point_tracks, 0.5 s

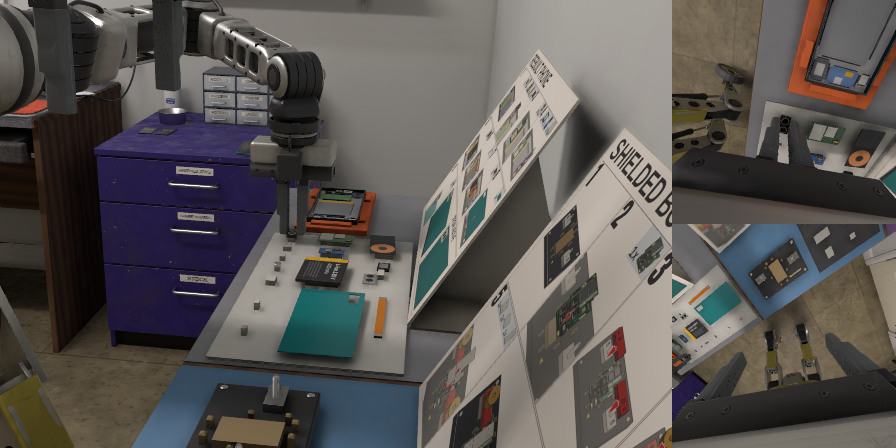R -170 -109 616, -3 94 33, -45 28 -85, 110. L -61 1 1106, -3 95 32, 99 7 -10, 13. Base. Camera 394, 3 -94 -33
0: (108.6, -80.1, 0.576)
1: (170.3, 73.9, 0.671)
2: (55.5, 96.3, 0.561)
10: (293.1, 140.3, 1.067)
11: (303.4, 224.9, 1.105)
12: (280.4, 223.3, 1.108)
base: (0.000, 0.000, 0.000)

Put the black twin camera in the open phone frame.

10: (312.5, 115.3, 1.103)
11: (317.5, 197.7, 1.141)
12: (303.8, 196.8, 1.143)
